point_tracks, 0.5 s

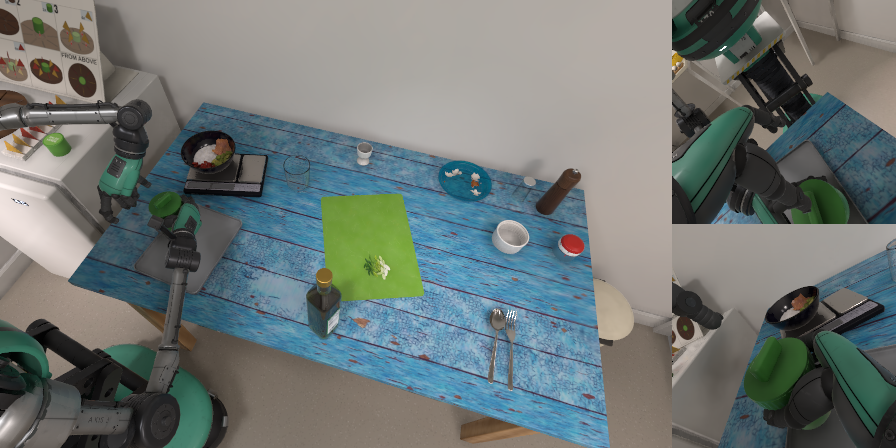R -459 -40 1010, -79 -20 57, 52 -71 48, 59, tips 14 6 124, 20 79 125, 4 82 125, -12 84 121, -28 88 110. L -489 -57 880, -8 50 87, 49 -74 47, 96, tips 16 9 124, 23 -103 125, 6 -103 126, -10 -40 66, -21 -39 59. Base. Camera 923, 3 -55 -84
0: (191.5, 216.7, 0.941)
1: (155.4, 218.5, 0.992)
2: (176.8, 198.6, 1.029)
3: (0.014, 0.006, 0.124)
4: (0.020, 0.079, 0.125)
5: (0.004, 0.082, 0.125)
6: (-0.012, 0.084, 0.121)
7: (-0.028, 0.088, 0.110)
10: (105.5, 167.3, 0.776)
11: (146.4, 182.2, 0.907)
12: (109.6, 216.8, 0.853)
13: (0.016, 0.009, 0.124)
14: (0.023, -0.103, 0.125)
15: (0.006, -0.103, 0.126)
16: (-0.010, -0.040, 0.066)
17: (-0.021, -0.039, 0.059)
base: (0.000, 0.000, 0.000)

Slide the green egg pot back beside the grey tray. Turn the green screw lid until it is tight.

0: (208.2, 211.3, 0.981)
1: (173.0, 214.0, 1.030)
2: (188.0, 197.9, 1.062)
3: (0.017, 0.043, 0.119)
4: (0.021, 0.060, 0.122)
5: (0.005, 0.070, 0.123)
6: (-0.012, 0.077, 0.121)
7: (-0.028, 0.089, 0.110)
10: (98.3, 162.1, 0.780)
11: (126.7, 176.6, 0.912)
12: (117.2, 216.2, 0.851)
13: (0.015, 0.009, 0.125)
17: (-0.021, -0.039, 0.060)
